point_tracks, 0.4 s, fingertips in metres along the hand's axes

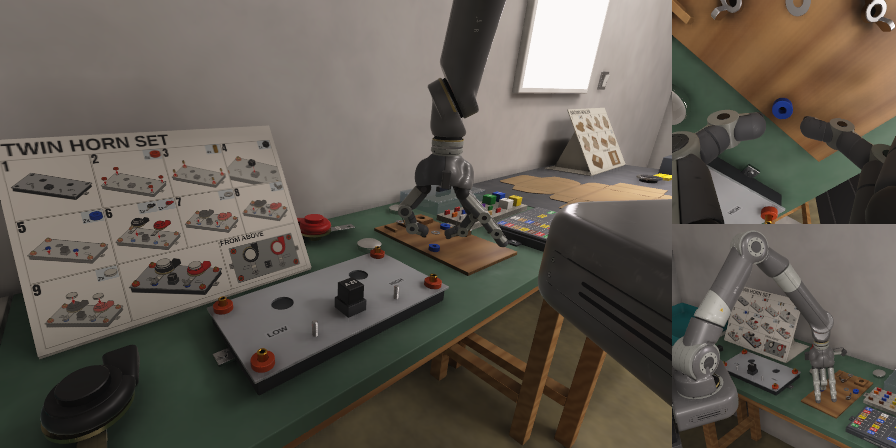R 216 25 739, 0 93 36, 98 8 -20, 32, tips 0 -30 158, 30 124 158, 0 26 160, -30 124 157. Camera 327, 0 -93 -36
0: (442.0, 179.8, 0.696)
1: (423.1, 233.5, 0.744)
2: (448.1, 235.6, 0.734)
3 thumb: (0.000, -0.030, 0.158)
4 index: (0.030, 0.124, 0.158)
5 middle: (0.000, 0.026, 0.160)
6 ring: (-0.030, 0.124, 0.157)

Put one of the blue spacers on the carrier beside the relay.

0: (441.2, 187.9, 0.701)
1: (422.3, 240.7, 0.749)
2: (447.4, 242.9, 0.739)
3 thumb: (0.000, -0.029, 0.159)
4 index: (0.030, 0.125, 0.157)
5 middle: (0.000, 0.027, 0.160)
6 ring: (-0.030, 0.125, 0.157)
